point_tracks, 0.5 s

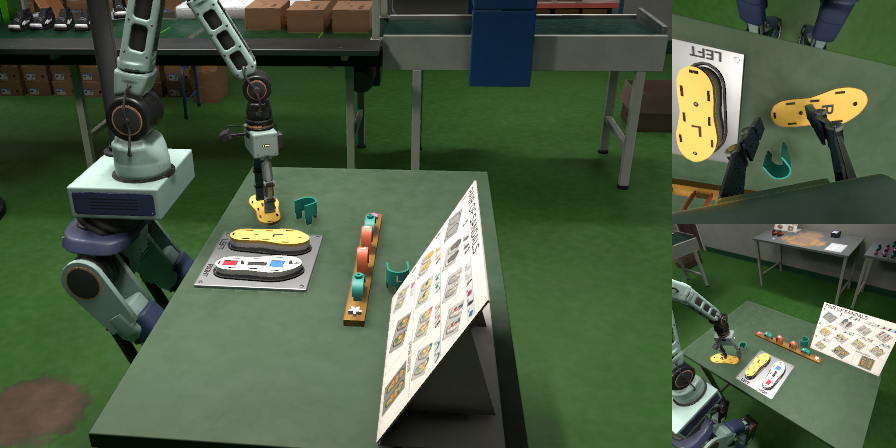R -174 -62 1836, 2 91 42, -34 -39 86, 74. Base. Camera 1616, -3 -90 -43
0: (260.8, 151.4, 1.785)
1: (269.0, 204.9, 1.796)
2: (259.2, 191.0, 1.876)
base: (0.000, 0.000, 0.000)

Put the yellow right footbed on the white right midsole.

0: (262.3, 153.5, 1.832)
1: (278.5, 203.3, 1.855)
2: (253.2, 193.9, 1.913)
